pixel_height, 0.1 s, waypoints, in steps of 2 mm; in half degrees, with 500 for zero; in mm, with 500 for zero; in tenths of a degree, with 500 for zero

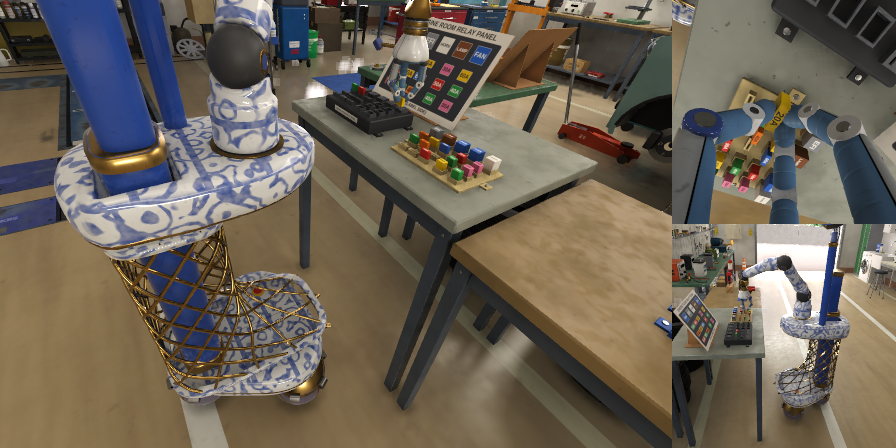R 198 277 893, 0 100 -1, 85 1 53, 3, tips 0 -16 146, 5 4 145, -5 4 145. Base. Camera 1254, 4 63 77, 100 -7 0

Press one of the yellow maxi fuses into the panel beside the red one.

R390088488501500500527t500527483i470482470m531482471 B500500500
